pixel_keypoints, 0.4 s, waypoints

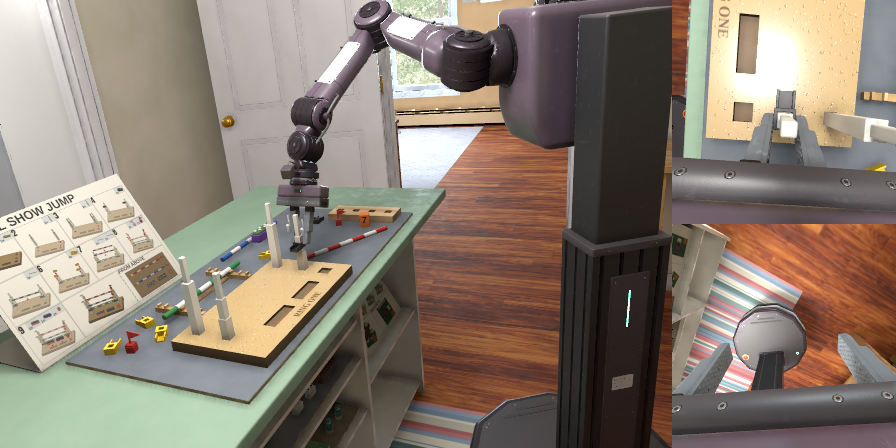R 582 -344 1557, 11 93 34, 98 -16 10, 110. L -80 33 1271, -5 100 1, -90 -5 43, 21. Base. Camera 1379, -11 -93 -34

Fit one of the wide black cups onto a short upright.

R707248500 L468448503459525502471527505 B500500500
